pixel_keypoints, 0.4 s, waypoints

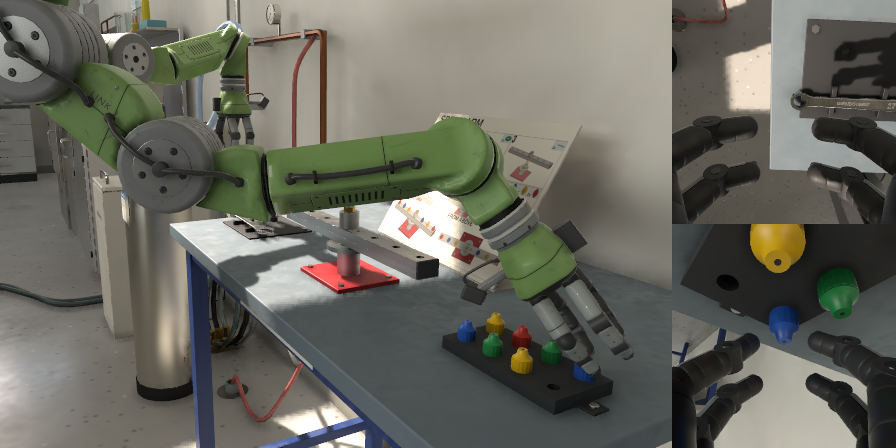R 286 131 636, 61 79 1, 28 -22 94, 35, tips 18 -25 146, 18 26 147, -18 25 146, -18 -25 147. L -244 -168 1423, -1 97 23, 50 20 -84, 35, tips 19 25 130, 18 -25 131, -18 -25 130, -18 25 130. Base. Camera 328, 1 -97 -23

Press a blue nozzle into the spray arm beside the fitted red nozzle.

R693551503764697507757668500t500503500i500497500m500498500r500503500 L397319500402397502396393498t500501501i500500500m500500500r500499500 B500500500
